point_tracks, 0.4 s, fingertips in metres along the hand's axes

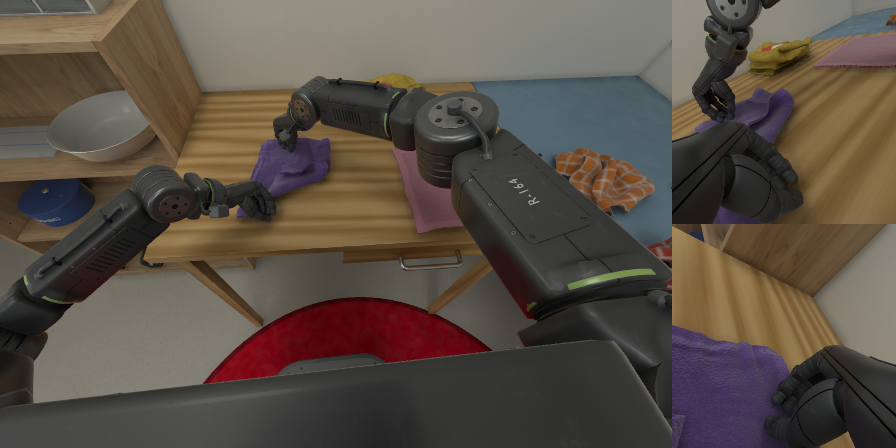R -127 -204 689, -4 51 86, -71 -62 34, 10, tips 13 29 103, 18 51 105, 4 52 105, -11 47 103, -24 48 91. L -145 -21 561, 40 58 71, -37 81 -45, 5, tips 13 -31 104, 17 -48 105, 3 -49 105, -11 -50 103, -23 -51 92. Base. Head -6 57. Camera 1264, 0 -54 -84
0: (280.6, 105.1, 0.586)
1: (290.8, 148.9, 0.684)
2: (283.4, 142.9, 0.694)
3 thumb: (0.013, 0.029, 0.103)
4 index: (0.018, 0.051, 0.105)
5 middle: (0.004, 0.052, 0.105)
6 ring: (-0.011, 0.047, 0.103)
7 little: (-0.024, 0.048, 0.091)
10: (229.6, 173.4, 0.475)
11: (264.7, 218.1, 0.555)
12: (270.5, 208.8, 0.566)
13 thumb: (0.013, -0.031, 0.104)
14 index: (0.017, -0.048, 0.105)
15 middle: (0.003, -0.049, 0.105)
16 ring: (-0.011, -0.050, 0.103)
17 little: (-0.023, -0.051, 0.092)
base: (0.000, 0.000, 0.000)
head: (-0.100, 1.000)

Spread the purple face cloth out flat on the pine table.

0: (281.0, 106.1, 0.588)
1: (291.5, 149.7, 0.686)
2: (283.6, 143.4, 0.697)
3 thumb: (0.012, 0.027, 0.104)
10: (228.7, 176.5, 0.472)
11: (264.2, 221.2, 0.551)
12: (270.1, 211.8, 0.562)
13 thumb: (0.013, -0.030, 0.104)
15 middle: (0.003, -0.048, 0.105)
16 ring: (-0.011, -0.047, 0.102)
17 little: (-0.023, -0.052, 0.092)
head: (-0.100, 0.998)
